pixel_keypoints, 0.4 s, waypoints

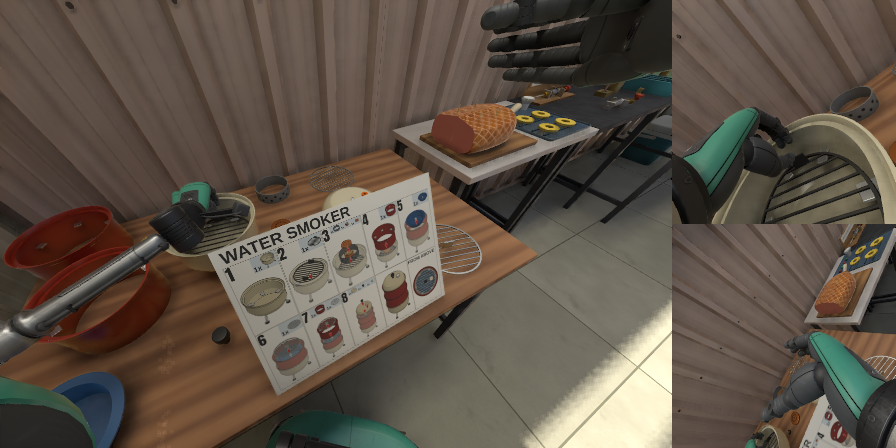R 168 -200 227, -83 -25 50, 56 -47 68, 96, tips 15 -12 123, 21 106 124, 4 106 125, -13 107 122, -28 104 102. L -320 -41 585, -18 26 95, 32 93 -19, 13, tips 15 -33 124, 24 -61 125, 7 -61 125, -10 -40 66, -22 -40 59. Base. Head 10 36. Camera 509, -3 -70 -72

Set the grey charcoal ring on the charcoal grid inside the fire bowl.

L354396456378450457376433464t500500500i500499499m500500500r500500500l500500500 B500500500
